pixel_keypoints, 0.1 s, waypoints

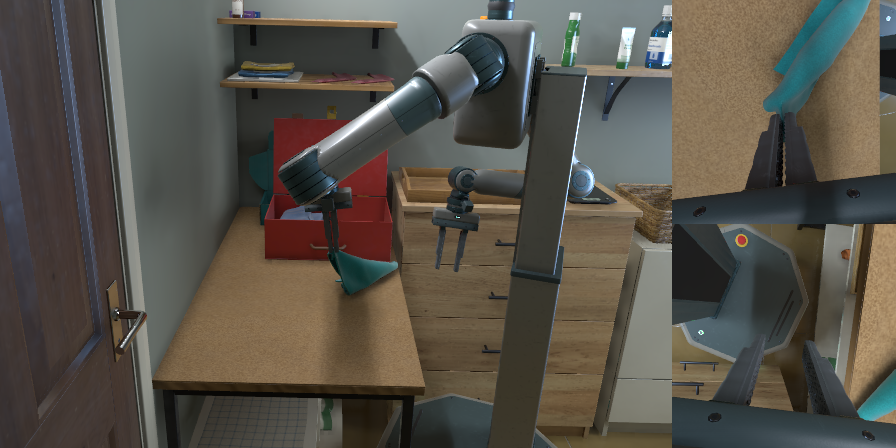R 327 124 1731, -14 97 18, -99 -15 2, 44. L -6 66 1648, 11 94 34, 99 -9 -6, 4. Base. Camera 1548, 2 -94 -34

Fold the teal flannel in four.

R616502500620563500598558500 L478506489486566490479567490 B501501500
